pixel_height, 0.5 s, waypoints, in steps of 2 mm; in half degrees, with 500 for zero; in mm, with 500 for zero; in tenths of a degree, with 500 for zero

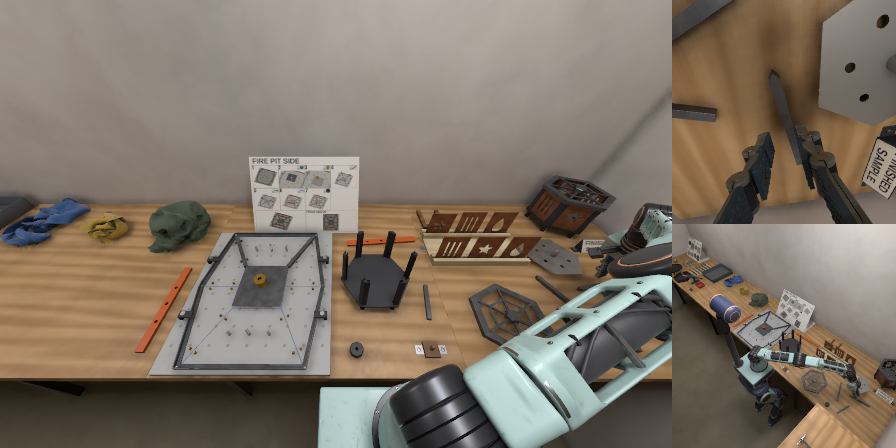R 840 592 388, 40 92 6, -16 0 99, 26. Base. Camera 1512, 0 69 73, 100 0 0

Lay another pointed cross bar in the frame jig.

R596282439500500499500
